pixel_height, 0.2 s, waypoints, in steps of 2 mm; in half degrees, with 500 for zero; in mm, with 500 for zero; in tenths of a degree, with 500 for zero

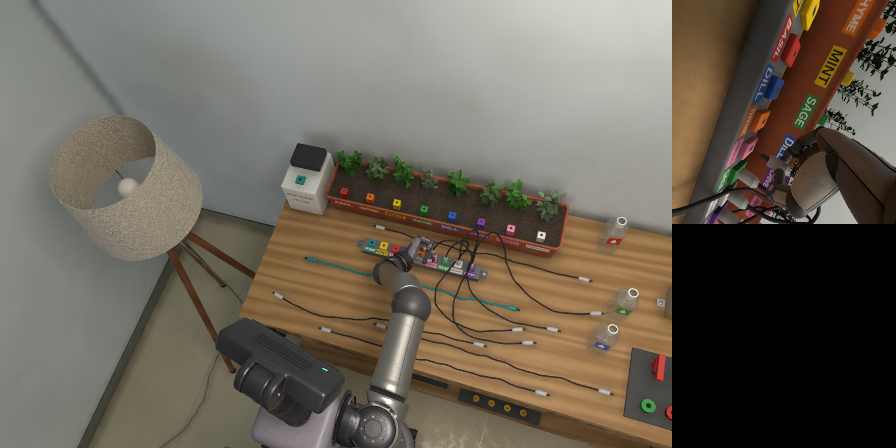R 68 1585 684, 89 46 0, 0 0 100, 3, tips 14 28 90, 15 48 91, 5 38 52, -8 37 47. Base. Camera 2460, -13 89 45, 99 15 0

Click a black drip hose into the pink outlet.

R435251436503500497497t501506497i501494497m500500500r500500500 B500500500
